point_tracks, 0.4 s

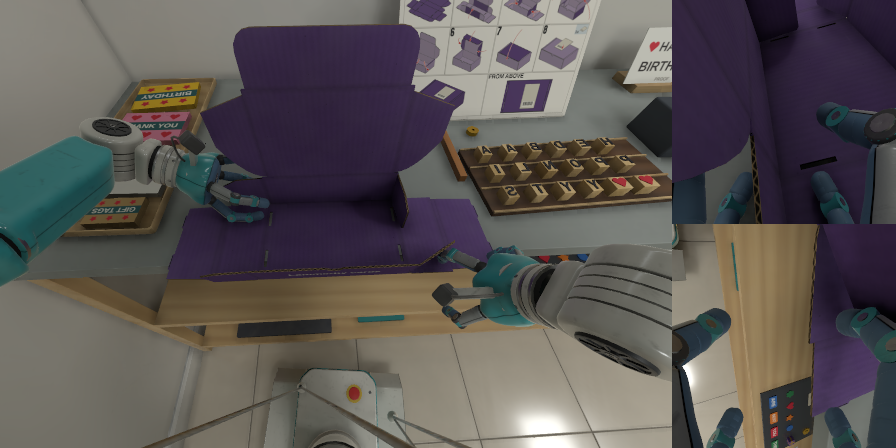R 203 89 393, -2 14 99, 68 -73 12, 94, tips 0 -54 123, 53 0 123, 0 53 123, -54 0 123. L -125 -50 449, 91 26 33, 20 42 -88, 62, tips 0 38 123, 38 0 124, 0 -38 123, -38 0 124. Base. Head 3 56. Camera 1184, 0 -57 -82
0: (531.7, 291.5, 0.275)
1: (447.0, 311.3, 0.387)
2: (493.9, 254.1, 0.400)
3: (0.000, -0.054, 0.123)
4: (0.053, 0.000, 0.123)
5: (0.000, 0.053, 0.123)
6: (-0.054, 0.000, 0.123)
10: (184.7, 170.4, 0.409)
11: (260.7, 201.9, 0.413)
12: (262.7, 186.3, 0.485)
13: (0.000, 0.038, 0.123)
14: (0.038, 0.000, 0.124)
15: (0.000, -0.038, 0.123)
16: (-0.038, 0.000, 0.124)
base: (0.000, 0.000, 0.000)
head: (0.044, 0.970)

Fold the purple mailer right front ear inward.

0: (475.1, 216.8, 0.290)
1: (416.2, 284.8, 0.374)
2: (457.0, 232.0, 0.415)
4: (0.054, 0.000, 0.123)
5: (0.000, 0.054, 0.123)
10: (185.6, 176.1, 0.415)
11: (260.5, 207.1, 0.418)
12: (262.7, 190.4, 0.491)
14: (0.037, 0.000, 0.123)
16: (-0.061, 0.000, 0.122)
